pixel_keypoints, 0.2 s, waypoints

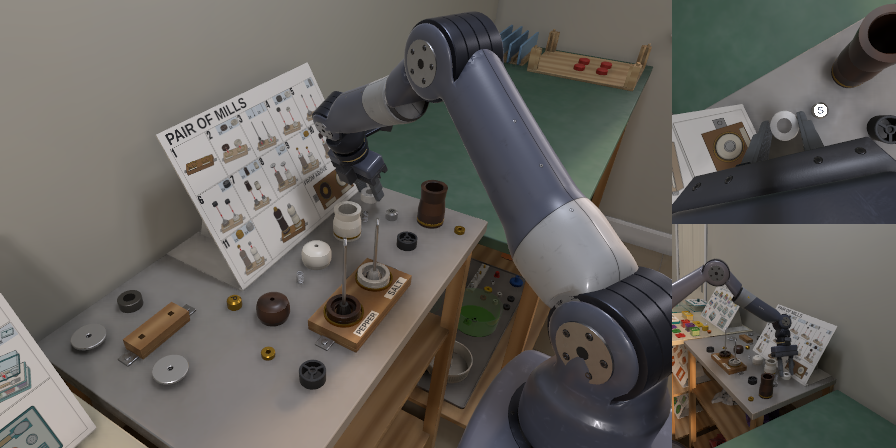R 72 -72 1137, 32 55 77, 70 41 -58, 38. Base. Camera 648, 1 -82 -58

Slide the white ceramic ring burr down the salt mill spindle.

R513381455525434454540448455 B500500500
